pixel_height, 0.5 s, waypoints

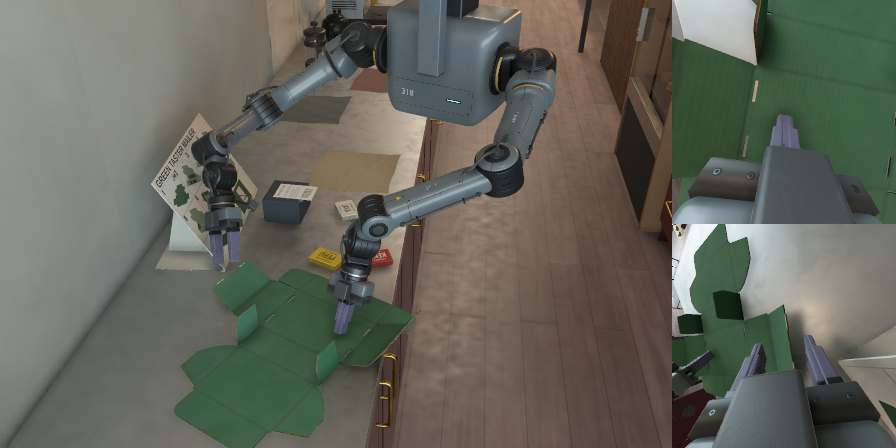R -313 977 1347, 6 79 -61, -73 45 51, 56. L -31 1043 1150, -27 88 -39, -82 0 57, 0. Base. Camera 1063, -2 55 84, 100 4 0

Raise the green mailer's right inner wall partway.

R239270062494500492460 L340330009500500500501 B500500500
